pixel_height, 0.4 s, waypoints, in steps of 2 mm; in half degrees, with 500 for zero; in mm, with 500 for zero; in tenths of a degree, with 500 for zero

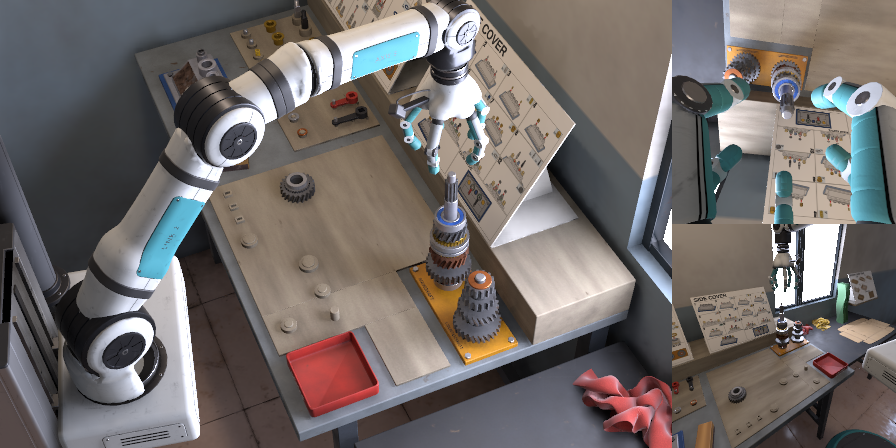R 121 1210 1289, 0 100 0, 42 0 91, 92, tips 0 -59 147, 49 -16 147, 30 41 147, -30 41 147, -49 -16 147. Base. Camera 2407, -4 74 68, 100 6 0

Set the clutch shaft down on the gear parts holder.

R451152580500521500467t500516500i482506500m489485500r511485500l517506500 B500500500
